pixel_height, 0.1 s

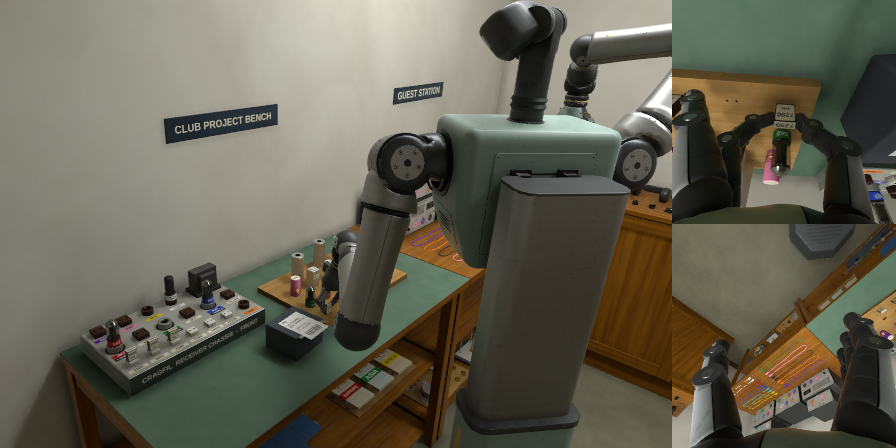R 654 344 1365, 0 100 0, -99 0 -14, 126, tips 0 -75 145, 23 74 147, 0 74 147, -23 74 147. L 6 794 1275, -21 96 18, -66 0 -75, 17, tips 0 19 143, 23 -90 139, 0 -15 145, -23 -92 137. Base. Camera 845, 1 38 92, 100 -4 0

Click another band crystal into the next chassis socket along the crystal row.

R562157500500500500500 L327300067500500500485t500464479i500501501m500548461r500507504 B500500500
